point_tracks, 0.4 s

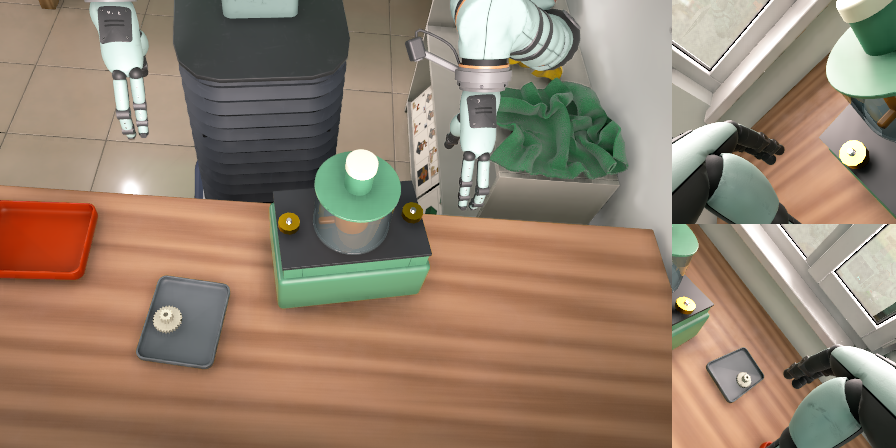R -237 -152 716, -8 53 84, 12 84 -52, 81, tips 13 -10 103, 18 89 104, 3 90 105. L 160 -68 776, -8 53 84, -12 -84 52, 81, tips 13 10 103, 18 -89 104, 3 -89 105. Base. Camera 791, 8 -54 -84
0: (116.0, 16.0, 0.615)
1: (141.5, 68.6, 0.743)
2: (137.3, 129.5, 0.690)
3: (0.013, -0.010, 0.103)
4: (0.018, 0.089, 0.104)
5: (0.003, 0.090, 0.105)
10: (483.6, 107.0, 0.675)
11: (448.6, 141.4, 0.802)
12: (466.5, 202.5, 0.749)
13: (0.013, 0.010, 0.103)
14: (0.018, -0.089, 0.104)
15: (0.003, -0.089, 0.105)
base: (0.000, 0.000, 0.000)

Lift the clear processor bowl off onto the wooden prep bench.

0: (124.2, 13.3, 0.616)
1: (147.4, 66.6, 0.743)
2: (143.7, 127.2, 0.690)
10: (490.1, 106.3, 0.678)
11: (453.5, 140.8, 0.805)
12: (471.7, 201.6, 0.752)
base: (0.000, 0.001, -0.001)
